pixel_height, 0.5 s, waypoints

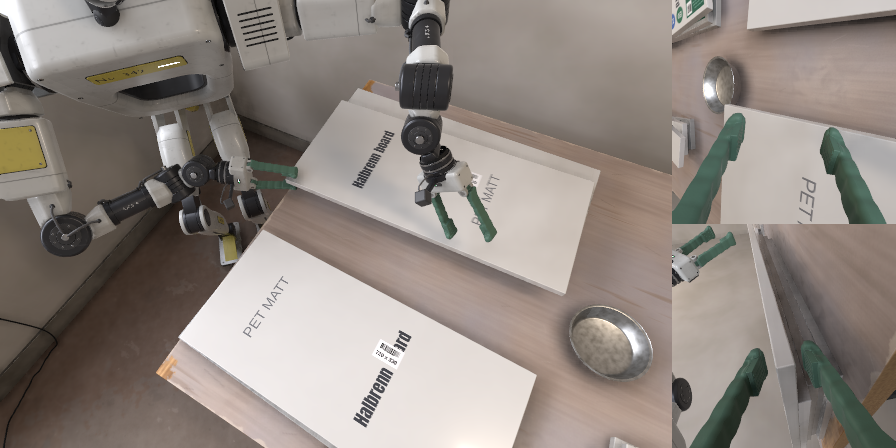R -173 845 639, 99 14 -5, -14 99 0, 37. L 238 750 408, 44 76 -47, -64 64 43, 81. Camera 926, -5 86 50, 100 6 0

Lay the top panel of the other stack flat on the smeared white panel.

R263171125500500500540 L428232155527492529543
